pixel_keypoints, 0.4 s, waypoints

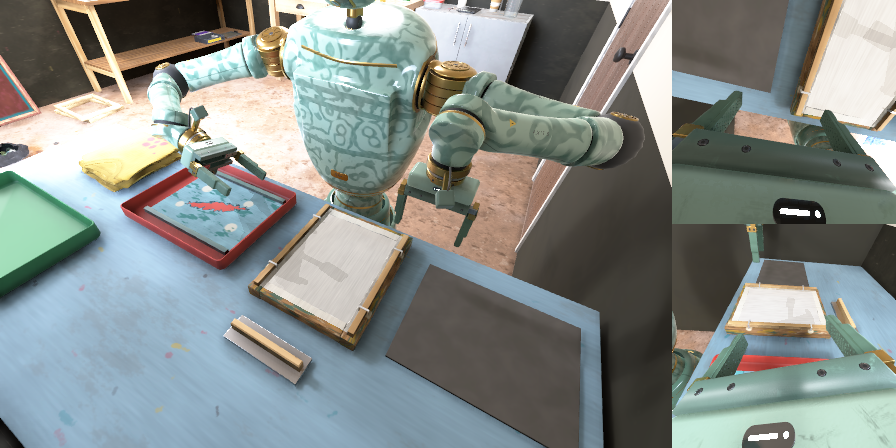R -197 -92 676, 80 60 -10, -40 38 -83, 110. L 179 7 613, -4 73 68, -87 -36 34, 110. Base. Camera 1349, 3 -73 -68

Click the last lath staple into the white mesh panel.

R365385497424421497386446497 L609425491561485493625521492
